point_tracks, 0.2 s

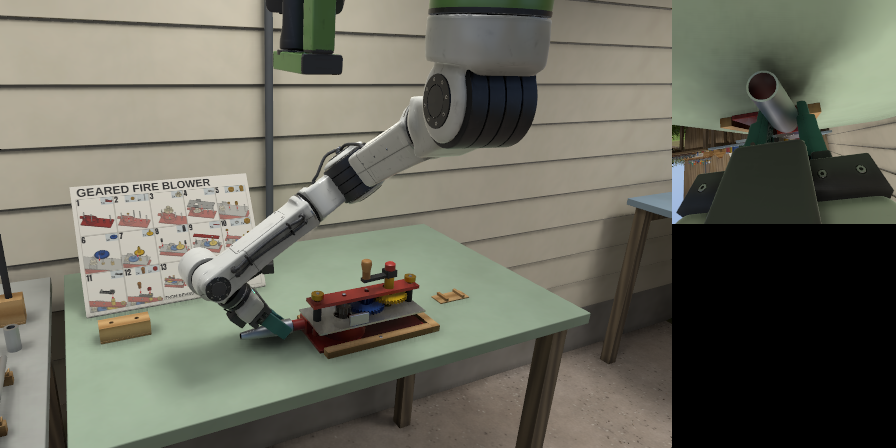R -118 218 1109, 61 58 54, -45 -31 84, 31. Base. Camera 609, 4 -94 -33
0: (239.5, 297.1, 1.044)
1: (283.8, 331.3, 1.088)
2: (275.1, 319.9, 1.131)
base: (0.000, 0.000, 0.000)

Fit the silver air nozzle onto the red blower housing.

0: (241.0, 296.8, 1.046)
1: (284.1, 329.7, 1.094)
2: (277.3, 320.7, 1.128)
